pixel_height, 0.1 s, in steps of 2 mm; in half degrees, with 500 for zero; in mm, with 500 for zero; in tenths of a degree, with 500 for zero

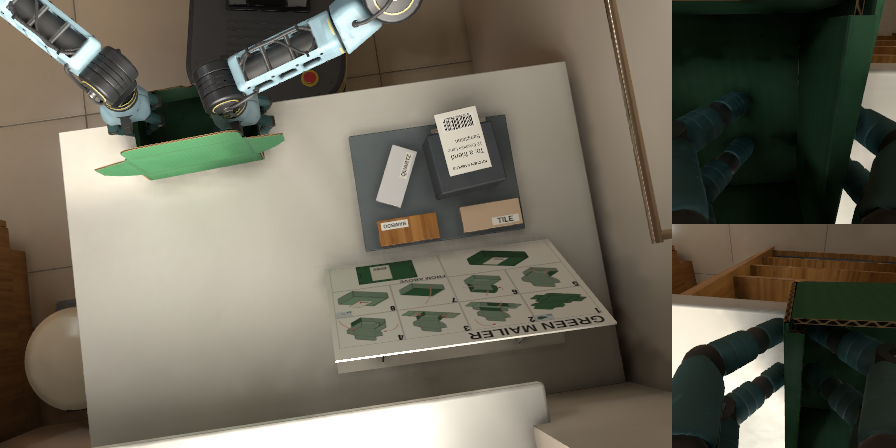R -369 1294 339, -9 99 -8, 98 11 19, 10, tips 18 -3 128, 19 23 129, -19 22 129, -19 -3 129. L -166 1314 345, 7 100 1, 98 -7 17, 46, tips 19 31 131, 19 -31 131, -19 -31 131, -19 31 131. Base. Camera 2134, 0 99 12, 100 0 0

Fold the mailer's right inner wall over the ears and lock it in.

R135121419500500500495t500503499i500497499m500497499r500510495 L246121407501500498520t500506501i500482500m500487500r500506500 B500500500
